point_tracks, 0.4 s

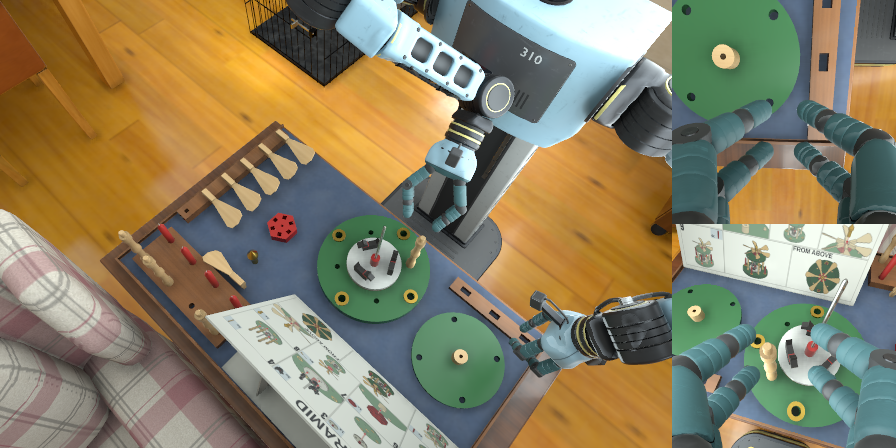R 153 -14 777, -40 88 25, -89 -44 14, 39, tips 19 -28 131, 19 27 131, -19 27 131, -19 -28 131. L 331 204 767, -23 31 92, 67 -63 38, 17, tips 19 17 131, 19 -17 131, -19 -16 131, -19 16 131. Base. Camera 884, 3 -44 -90
0: (455.0, 151.1, 0.747)
1: (438.3, 222.3, 0.773)
2: (407.4, 207.4, 0.781)
3: (0.019, -0.028, 0.131)
4: (0.019, 0.027, 0.131)
5: (-0.019, 0.027, 0.131)
6: (-0.019, -0.028, 0.131)
10: (579.6, 336.9, 0.657)
11: (533.5, 334.0, 0.774)
12: (522.4, 350.1, 0.760)
13: (0.019, 0.017, 0.131)
14: (0.019, -0.017, 0.131)
15: (-0.019, -0.016, 0.131)
16: (-0.019, 0.016, 0.131)
base: (0.000, 0.000, 0.000)

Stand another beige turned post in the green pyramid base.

0: (417.9, 126.4, 0.734)
1: (401.3, 193.2, 0.796)
2: (371.4, 179.3, 0.794)
3: (0.019, -0.027, 0.131)
4: (0.019, 0.028, 0.131)
10: (579.3, 336.7, 0.657)
11: (533.4, 334.1, 0.774)
12: (522.3, 350.0, 0.760)
15: (-0.019, -0.016, 0.130)
